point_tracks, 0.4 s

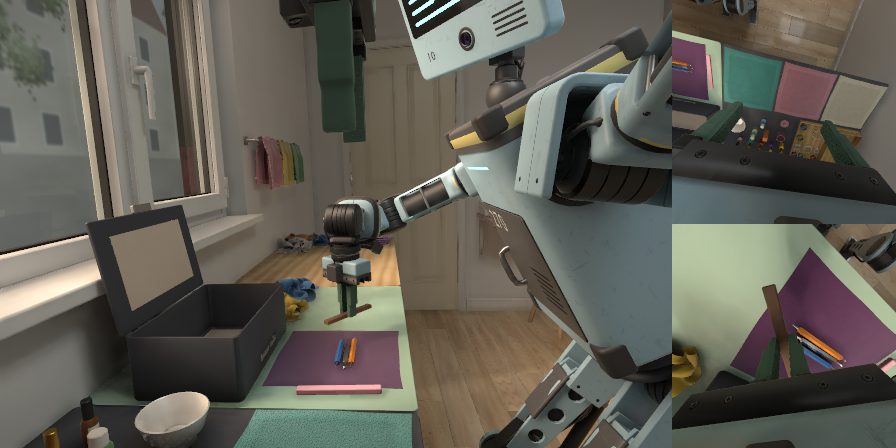R 28 196 916, 5 99 14, 67 7 -74, 14. L 9 -79 312, 5 99 14, -13 14 -98, 110. Base. Camera 389, -5 -99 -14
0: (344.6, 257.5, 0.899)
1: (342.0, 307.3, 0.928)
2: (352.3, 310.7, 0.904)
10: (338.8, -46.2, 0.295)
11: (336.8, 110.0, 0.248)
12: (353.6, 128.6, 0.375)
base: (0.000, 0.000, 0.000)

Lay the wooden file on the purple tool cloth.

0: (344.3, 262.0, 0.867)
1: (342.9, 314.5, 0.889)
2: (350.9, 315.9, 0.878)
10: (338.9, -46.2, 0.295)
11: (336.8, 110.1, 0.248)
12: (353.6, 128.6, 0.375)
